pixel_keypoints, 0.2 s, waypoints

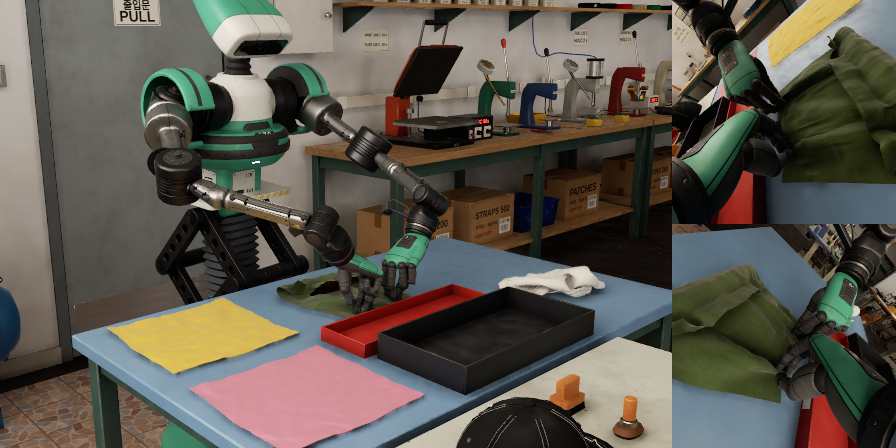R 44 173 1596, 1 97 24, 75 -17 64, 0, tips 16 43 121, 23 55 124, 6 56 123, -10 43 56, -22 42 51. L 131 155 1669, 0 98 22, 62 -17 76, 0, tips 15 -42 122, 23 -54 124, 6 -54 123, -10 -43 56, -22 -42 51. Base. Camera 555, -1 -97 -23

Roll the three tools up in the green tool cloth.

R520543501516628501524625501t501508498i499496499m500498500r500500500l501499500 L560528501563606502556610500t501492497i500503499m500503499r500500500l500500500 B500500500
